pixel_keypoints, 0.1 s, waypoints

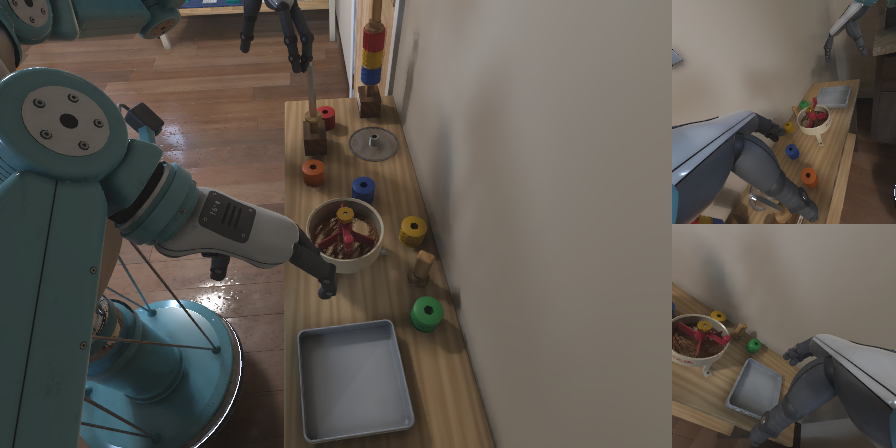R -70 57 381, 1 58 81, 99 8 -7, 96, tips 15 -12 123, 23 105 124, 6 106 125. L -109 -285 597, -13 75 65, -84 -42 33, 96, tips 15 12 123, 23 -106 124, 6 -106 125. Base. Camera 586, -1 -58 -81

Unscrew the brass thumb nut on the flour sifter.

R411476500383570500488585500t500500500i500500500m500500500 L461167476433277488473313441t500500500i499500500m500500500 B500500500
